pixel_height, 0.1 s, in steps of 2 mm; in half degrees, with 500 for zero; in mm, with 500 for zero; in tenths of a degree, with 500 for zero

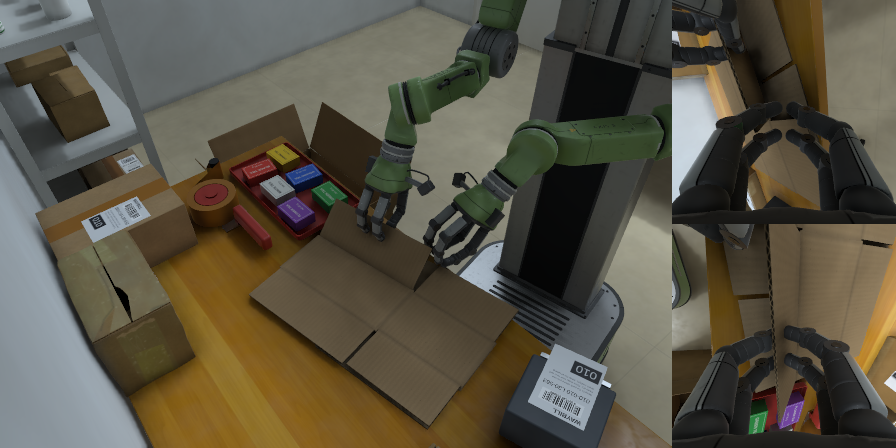R 26 725 744, -27 91 -31, -60 -41 -69, 0, tips 18 -8 145, 18 6 146, -18 6 146, -18 -8 146. L 140 739 689, -64 71 -28, 66 70 25, 3, tips 19 10 147, 18 -10 147, -18 -10 146, -18 10 146. Base. Camera 1536, -5 69 73, 100 7 0

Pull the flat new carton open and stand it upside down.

R374229407503500497500t500526484i500464474m500464474r500537473 L422253392502488504499t500501499i500499500m500500500r500500500 B500500500
